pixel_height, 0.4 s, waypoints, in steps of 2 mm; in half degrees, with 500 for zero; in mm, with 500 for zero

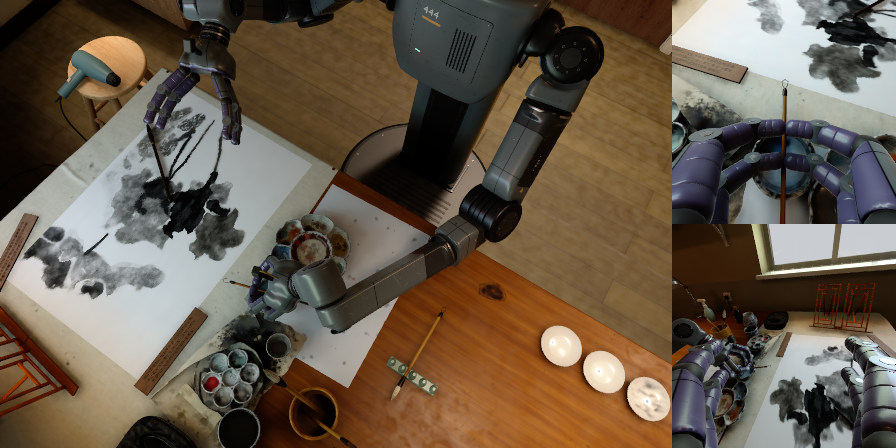R -294 862 579, -23 35 -91, -96 10 28, 151, tips 22 -87 176, 22 87 176, -22 87 176, -22 -87 176. L -178 1138 310, -57 81 16, 27 0 96, 0, tips 22 9 155, 22 -7 155, -22 -9 157, -22 10 157. Camera 1943, 0 92 39, 100 0 0

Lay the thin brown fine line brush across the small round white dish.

R192126541 L260290397500500499507t500506500i500493500m500495499r500504499
